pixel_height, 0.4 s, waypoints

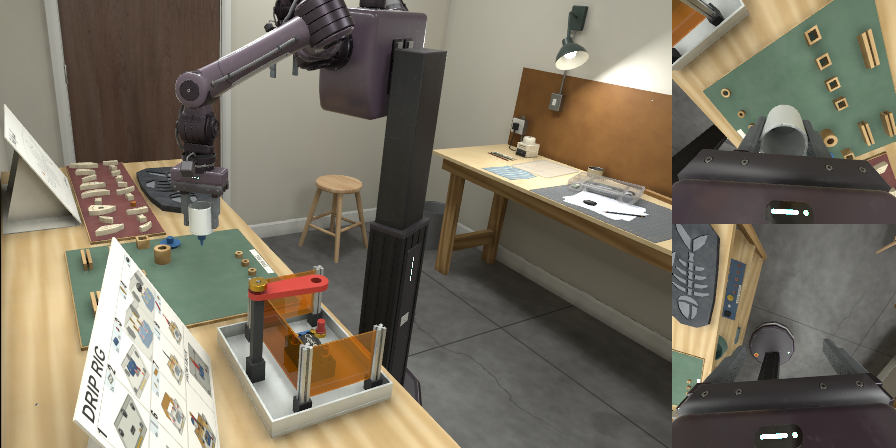R -162 262 1954, 0 100 0, 58 0 82, 110. L -259 474 1085, 1 100 -1, -99 1 12, 51. Base. Camera 655, 3 39 92, 100 -8 0

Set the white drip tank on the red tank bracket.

R283072393500500500500 L242225223500499500495 B500500500
